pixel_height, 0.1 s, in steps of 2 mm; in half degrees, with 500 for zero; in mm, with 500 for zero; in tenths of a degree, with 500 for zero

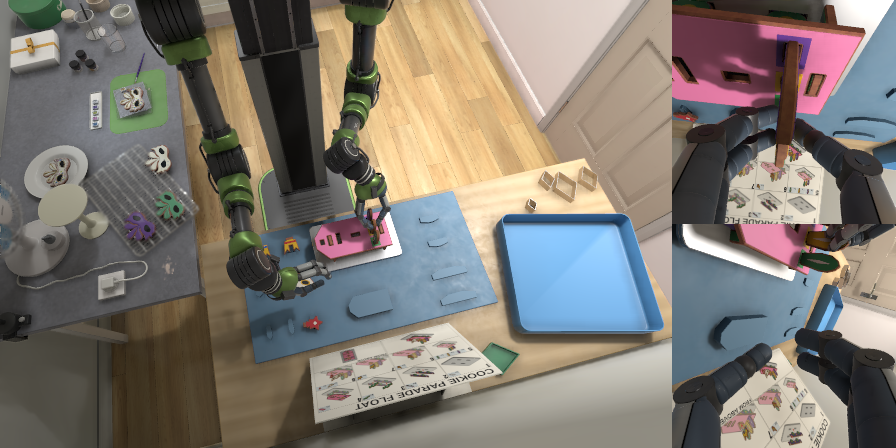R -50 988 265, 80 55 25, 40 -79 47, 20, tips 0 -19 146, 12 18 146, -12 18 146. L 97 1041 448, 11 81 -57, 97 3 23, 6, tips 0 12 146, 12 -11 147, -12 -11 147. Base. Camera 1172, -1 92 39, 100 1 0

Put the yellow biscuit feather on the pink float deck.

R319277091498496503501t500499499i500500500m500500500 L372221066500500500494t500499500i500501500m500501500 B500500500
